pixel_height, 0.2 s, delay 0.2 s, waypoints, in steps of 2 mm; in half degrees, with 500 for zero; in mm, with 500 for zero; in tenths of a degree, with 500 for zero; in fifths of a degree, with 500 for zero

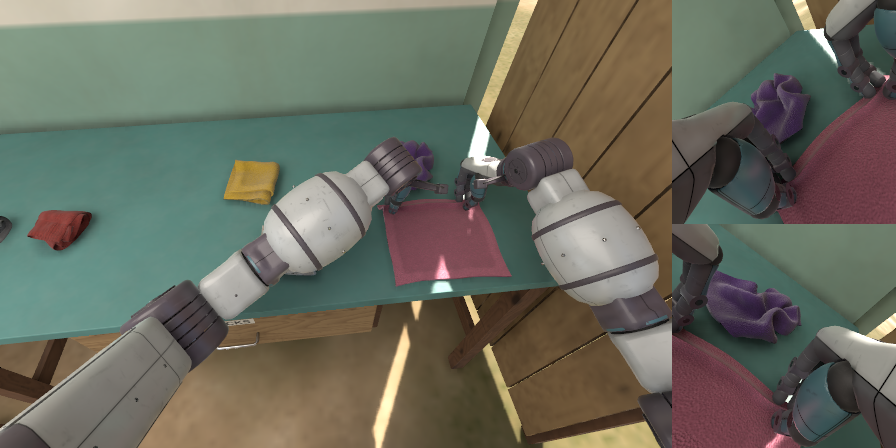R 334 628 579, 0 100 1, -15 -1 99, 6, tips 21 43 153, 30 70 155, 6 70 154. L 148 628 564, 1 100 0, -20 1 -98, 4, tips 21 -45 154, 30 -70 156, 6 -68 155. Base. Head -6 52. Camera 1451, 0 78 62, 100 0 0

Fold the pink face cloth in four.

R465201409499500501494t500507500i499491499m500493500 L392205410499500501497t500495499i499506499m500504499 B500500500 E500500
